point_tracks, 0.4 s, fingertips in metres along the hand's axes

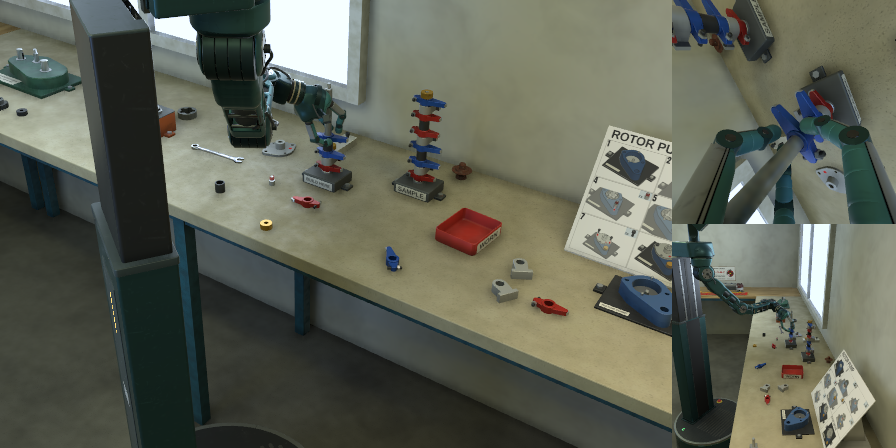R -7 -237 2048, 46 51 73, -89 28 37, 25, tips 0 -13 151, 26 15 152, -17 10 150. Base. Camera 1037, 2 -85 -53
0: (309.2, 100.7, 1.961)
1: (339.9, 127.0, 2.040)
2: (324.2, 132.8, 2.056)
3 thumb: (0.000, -0.013, 0.151)
4 index: (0.026, 0.015, 0.152)
5 middle: (-0.017, 0.010, 0.150)
base: (0.000, 0.000, 0.000)

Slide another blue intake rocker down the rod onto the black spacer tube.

0: (306.6, 98.7, 1.970)
1: (339.0, 127.7, 2.037)
2: (324.6, 132.1, 2.059)
3 thumb: (0.000, -0.012, 0.151)
4 index: (0.024, 0.014, 0.151)
